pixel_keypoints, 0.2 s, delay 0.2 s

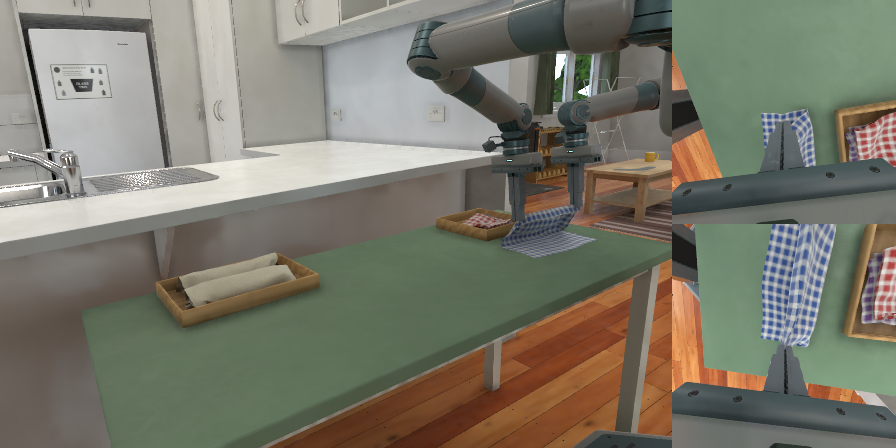R 706 -62 1346, 10 98 16, -49 -9 87, 2. L 490 -21 1230, 10 98 16, -48 -9 87, 2. Base. Camera 413, -5 -97 -25

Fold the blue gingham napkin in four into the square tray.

R739421500747482492737482498 L679436501680503498688503492 B500500500
